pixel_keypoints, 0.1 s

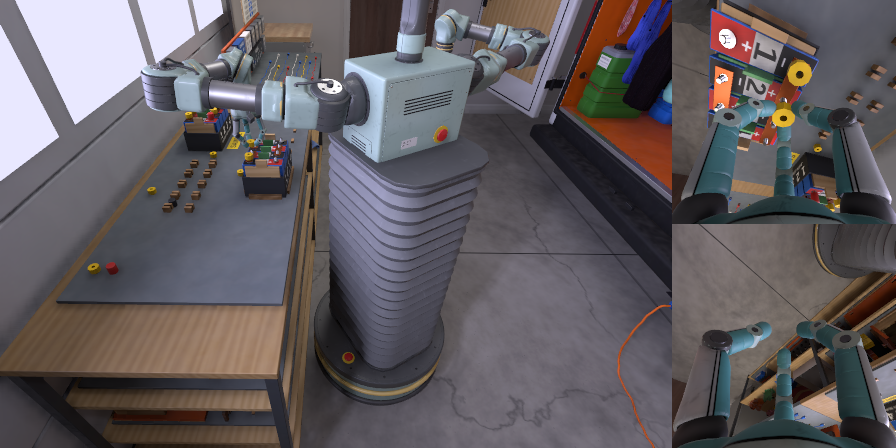R 389 -508 1397, -1 77 64, -98 11 -15, 34, tips 0 -25 146, 22 12 147, -22 12 147. L -281 -272 1183, -1 77 64, -62 50 -60, 21, tips 0 18 147, 16 -10 147, -16 -9 147. Base. Camera 729, 1 -77 -64

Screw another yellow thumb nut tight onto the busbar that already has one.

R604255500606303501591305499t500500500i500501500m499500500 L409324503411380506417375499t500491496i489506495m512507494 B500500500
